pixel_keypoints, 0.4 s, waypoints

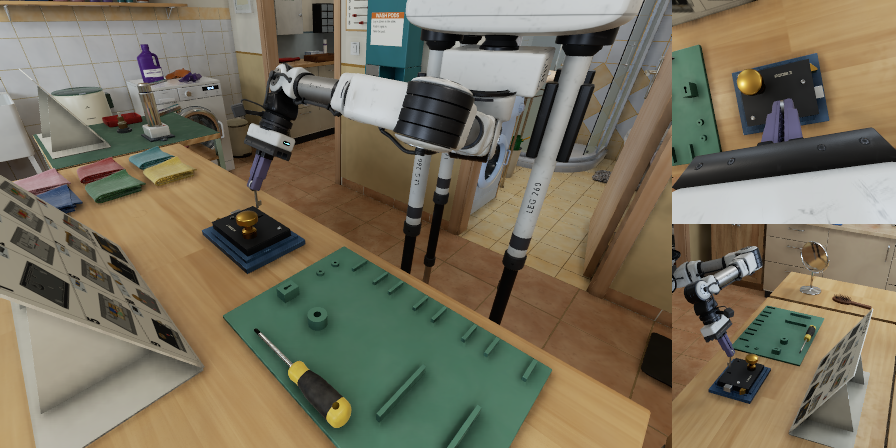R -179 -89 739, -36 92 15, -70 -38 61, 4. Base. Camera 435, -1 -85 -52

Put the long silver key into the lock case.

R437372515421449517417446511 B499500500
